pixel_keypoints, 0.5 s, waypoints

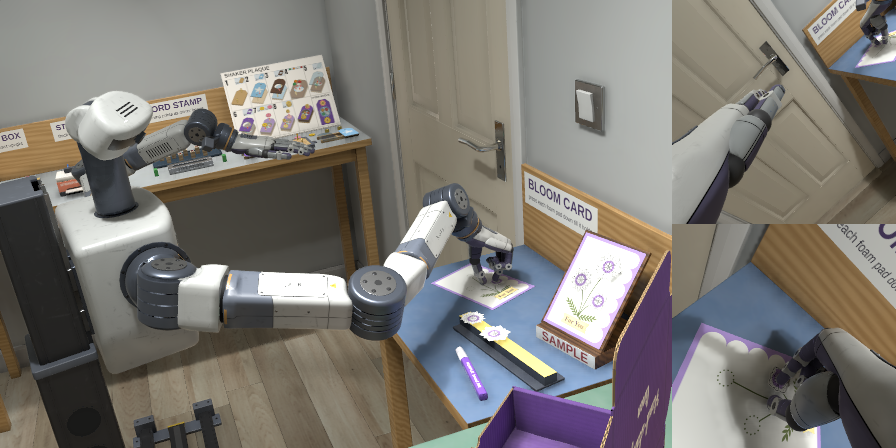R 327 113 1555, 10 92 38, 93 -22 30, 6, tips 15 32 124, 15 61 125, 6 44 74, -10 40 66, -22 39 60. L -145 -116 1810, 46 81 35, -89 44 15, 29, tips 55 -104 74, 27 -143 97, 4 -153 102, -17 -145 97, -40 -123 85. Base. Camera 757, -13 -92 -38

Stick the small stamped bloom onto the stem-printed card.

R640508493648584498661573497t500500500i500502500m500500499r500500499l500500500 L418367500433435500451422500t500500500i500500501m500500500r499500500l500500500 B500500500
